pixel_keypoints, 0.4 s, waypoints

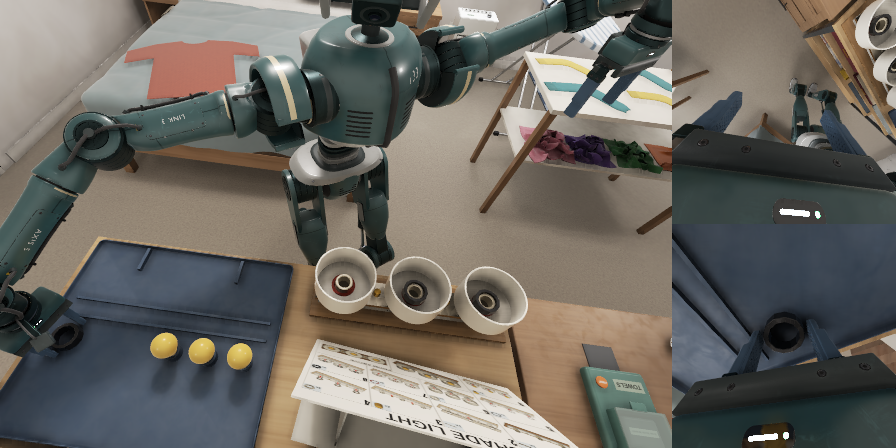R -569 234 665, -6 58 81, -36 75 -56, 61. L 508 -239 628, -7 58 81, -89 33 -32, 110. Base. Camera 736, 7 -58 -81

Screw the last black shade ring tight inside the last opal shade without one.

R187635499241644491217686508 L805223499 B500500500
